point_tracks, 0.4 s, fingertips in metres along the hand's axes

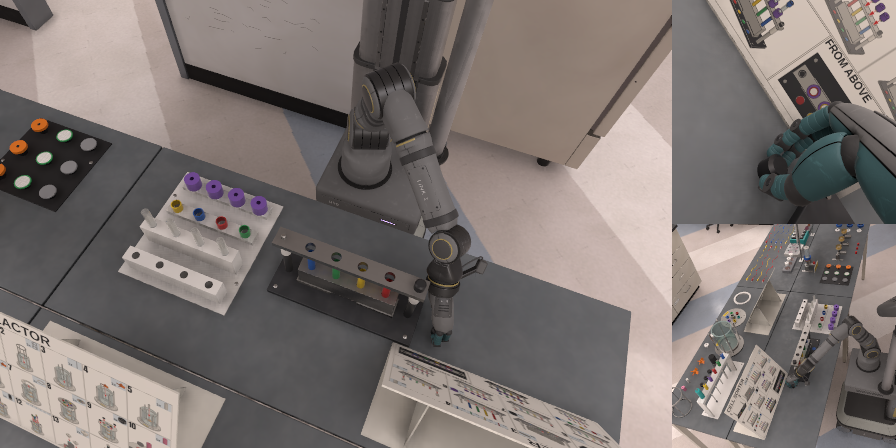R 214 223 1002, -2 50 87, -9 86 -50, 15, tips 12 25 105, 20 53 106, 6 54 105. Base. Camera 990, 2 -50 -86
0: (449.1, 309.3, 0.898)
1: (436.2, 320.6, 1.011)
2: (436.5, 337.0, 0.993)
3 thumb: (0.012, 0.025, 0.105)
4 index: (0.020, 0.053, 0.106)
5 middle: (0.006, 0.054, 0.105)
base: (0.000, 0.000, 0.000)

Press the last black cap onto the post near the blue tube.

0: (455.0, 297.7, 0.881)
1: (441.3, 313.8, 0.990)
2: (441.4, 323.4, 0.980)
3 thumb: (0.013, 0.033, 0.103)
4 index: (0.019, 0.047, 0.104)
5 middle: (0.006, 0.050, 0.104)
